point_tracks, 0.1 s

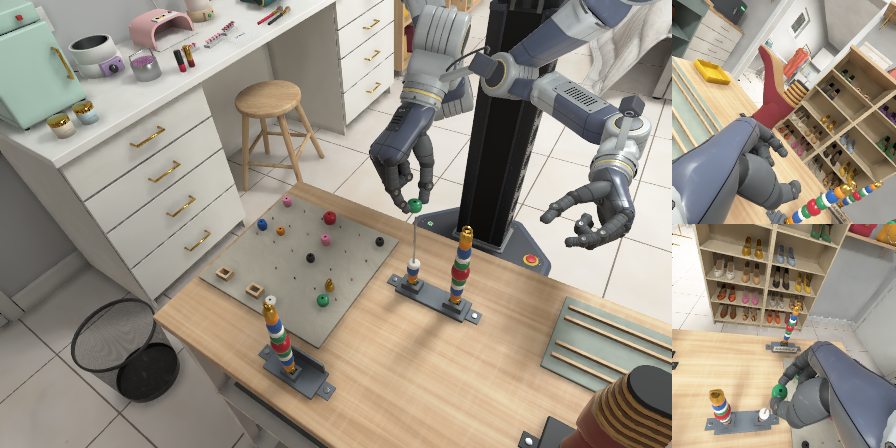R 117 -35 638, 28 86 42, -85 43 -31, 8, tips 15 31 124, 15 63 125, 7 45 64, -10 41 58, -22 41 52. L 331 7 624, -91 41 -4, -32 -65 68, 21, tips 16 -21 125, 15 -72 125, 7 -44 74, -10 -40 66, -22 -39 60. Base. Camera 652, -9 -70 -71
0: (395.2, 122.4, 0.587)
1: (420.3, 195.6, 0.642)
2: (405.6, 203.3, 0.634)
3: (0.015, 0.031, 0.124)
4: (0.015, 0.063, 0.125)
5: (0.007, 0.045, 0.064)
6: (-0.010, 0.041, 0.058)
7: (-0.022, 0.041, 0.052)
10: (633.8, 194.2, 0.628)
11: (551.7, 218.7, 0.638)
12: (571.1, 237.4, 0.610)
13: (0.016, -0.021, 0.125)
14: (0.015, -0.072, 0.125)
15: (0.007, -0.044, 0.074)
16: (-0.010, -0.040, 0.066)
17: (-0.022, -0.039, 0.060)
base: (0.000, 0.000, 0.000)

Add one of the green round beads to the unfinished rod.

0: (398.2, 125.4, 0.584)
1: (421.3, 199.9, 0.637)
2: (410.7, 205.5, 0.631)
3: (0.015, 0.038, 0.122)
4: (0.016, 0.056, 0.123)
6: (-0.010, 0.041, 0.057)
7: (-0.021, 0.041, 0.053)
10: (633.8, 194.1, 0.628)
11: (551.7, 218.6, 0.638)
12: (571.1, 237.4, 0.610)
14: (0.015, -0.071, 0.125)
15: (0.007, -0.044, 0.073)
17: (-0.021, -0.039, 0.060)
